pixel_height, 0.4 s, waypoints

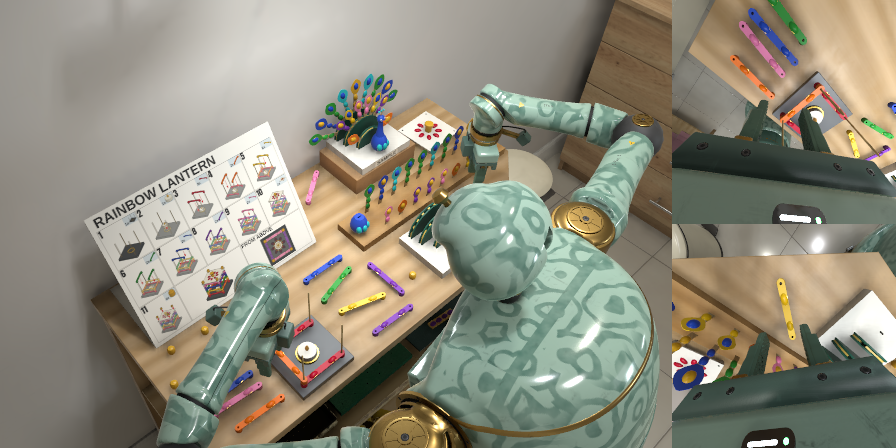R 327 1088 1087, -1 100 0, 5 0 -100, 44. L -116 1052 589, 0 100 0, 28 0 96, 44. Base. Camera 1166, 0 76 65, 100 0 0

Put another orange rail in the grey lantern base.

R474175078 L260376104499444500500 B500500500
